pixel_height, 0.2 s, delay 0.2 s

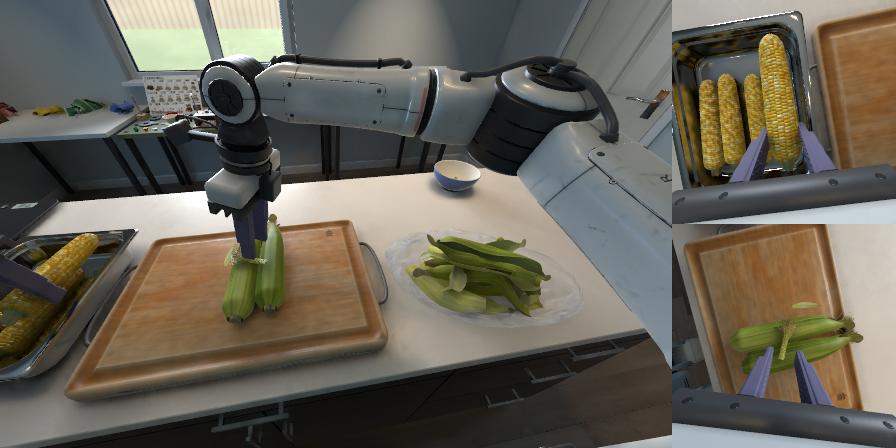R -151 314 306, -17 99 3, 21 0 98, 36. L -524 364 226, -2 99 16, 99 0 11, 46. Base. Head -12 41. Camera 453, 0 66 75, 100 0 0

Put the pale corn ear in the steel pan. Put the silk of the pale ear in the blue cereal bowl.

R255256101499507491500 L056308045500500499491 B500500500 E500500
